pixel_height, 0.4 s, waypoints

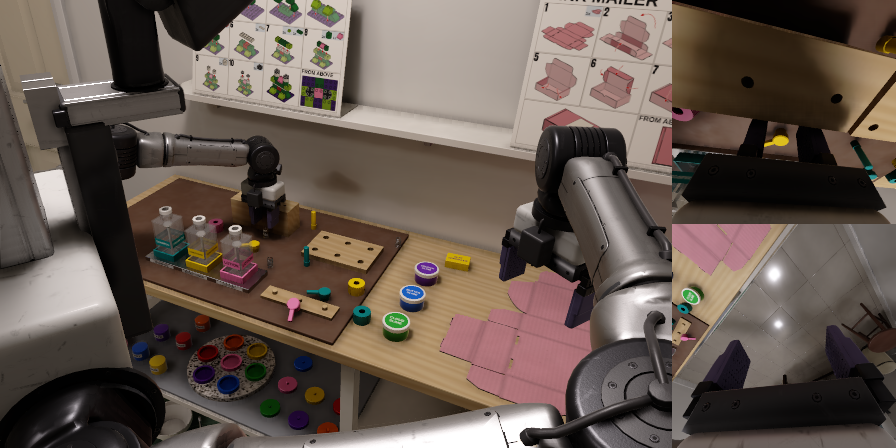R 262 401 528, 0 100 0, 50 0 -87, 94. L -171 664 1154, 0 100 0, 91 0 -42, 37. Base. Camera 728, 0 51 86, 100 -1 0

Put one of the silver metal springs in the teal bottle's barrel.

R544289327 L264221056501500500500 B500500500
